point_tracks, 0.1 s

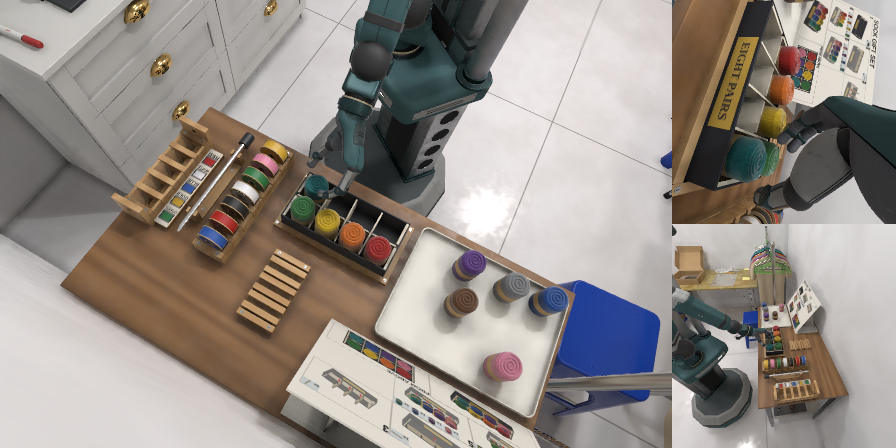R -31 -92 829, -71 50 49, 38 87 -32, 55, tips 15 11 125, 21 81 125, 4 82 125. Base. Camera 1632, 7 -38 -92
0: (364.6, 140.7, 0.770)
1: (312.4, 161.1, 0.841)
2: (326.5, 192.7, 0.817)
3: (0.015, 0.011, 0.125)
4: (0.021, 0.081, 0.125)
5: (0.004, 0.082, 0.125)
base: (0.000, 0.000, 0.000)

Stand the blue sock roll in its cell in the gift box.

0: (381.2, 136.2, 0.740)
1: (325.7, 159.8, 0.811)
2: (343.9, 193.2, 0.787)
3: (0.015, 0.009, 0.125)
4: (0.021, 0.083, 0.125)
5: (0.004, 0.084, 0.125)
